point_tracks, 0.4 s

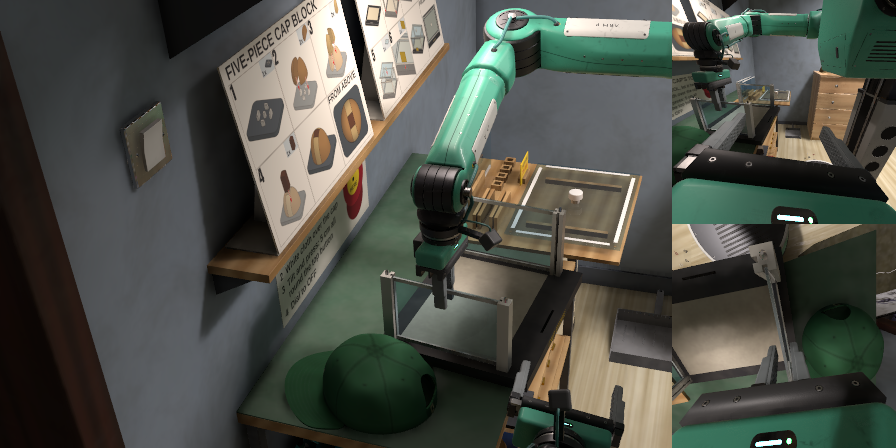R 181 122 1444, 10 85 52, -48 49 -73, 19. L 309 212 1137, 33 -47 82, 94 23 -24, 110. Base. Camera 1810, -9 -85 -52
0: (440.8, 235.5, 1.383)
1: (447.5, 289.4, 1.458)
2: (438.6, 302.2, 1.430)
10: (558.9, 445.1, 1.039)
11: (619.3, 396.8, 1.121)
12: (520.2, 369.6, 1.153)
base: (0.000, 0.000, 0.000)

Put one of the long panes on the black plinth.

0: (441.3, 209.2, 1.372)
1: (448.1, 264.9, 1.448)
2: (438.9, 277.2, 1.420)
10: (559.0, 444.9, 1.039)
11: (619.4, 396.7, 1.121)
12: (520.3, 369.4, 1.153)
